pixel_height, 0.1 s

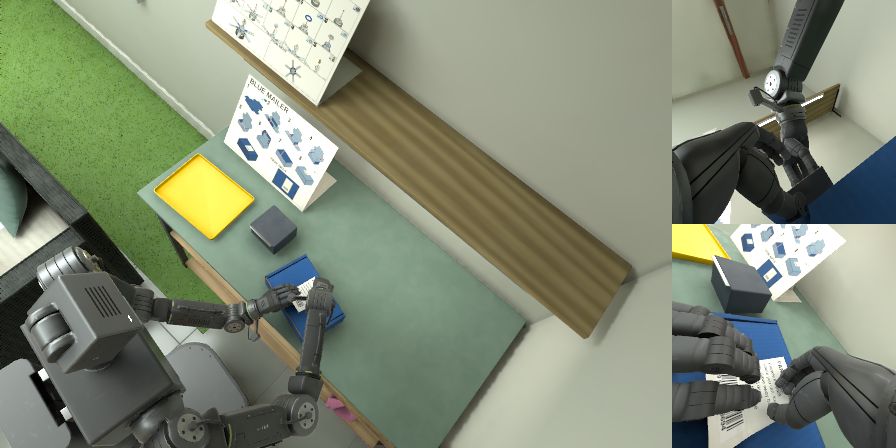R 106 1410 415, -8 99 -9, 29 11 95, 20, tips 13 23 104, 18 56 106, 3 55 105, -10 56 102, -23 57 92. L 47 1385 391, 90 27 33, -26 96 -9, 41, tips 12 -8 103, 18 -62 105, 4 -63 105, -10 -63 102, -23 -64 92. Base. Camera 1505, 11 90 42, 99 -12 0

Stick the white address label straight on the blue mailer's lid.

R313294090499500501507t500500500i500505500m500510503l500500500 L294298118500500500503t498503500i500500500m500500501r500501500l500500500 B500500500
